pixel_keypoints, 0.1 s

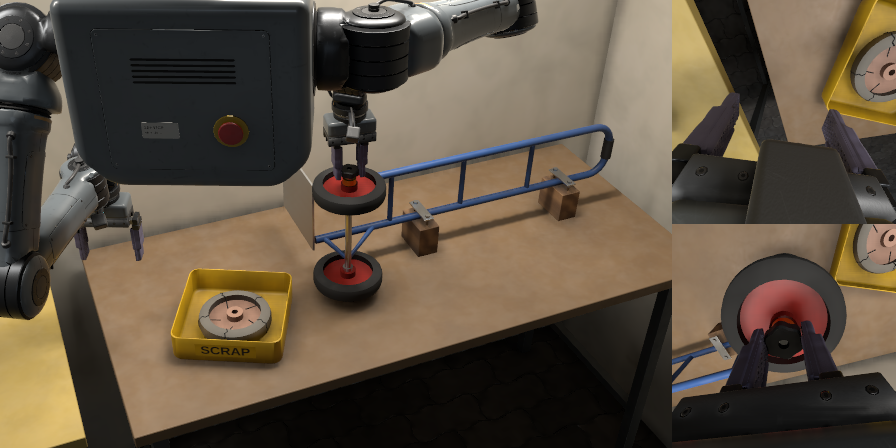R 26 -107 1758, 0 82 58, -97 14 -19, 38. L -429 52 1691, 0 81 58, 100 1 -1, 94. Base. Camera 1242, 0 -81 -58

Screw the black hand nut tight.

R513339500528416500495421500 L267462500 B500500500
